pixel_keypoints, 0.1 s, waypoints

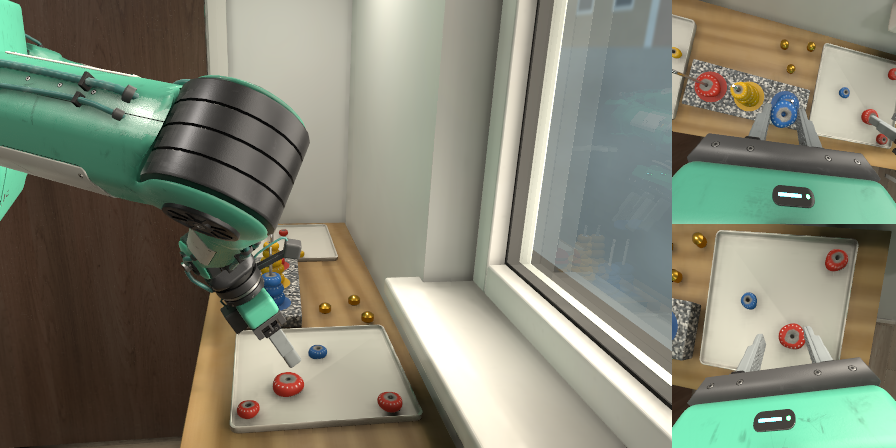R -81 191 854, 42 78 47, 43 29 -85, 57. L -156 9 1071, 47 81 35, 18 30 -94, 37. Base. Camera 516, 2 -95 -30

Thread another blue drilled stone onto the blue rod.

R413606488443672489461708488 L386431486420515490420504482 B500500500
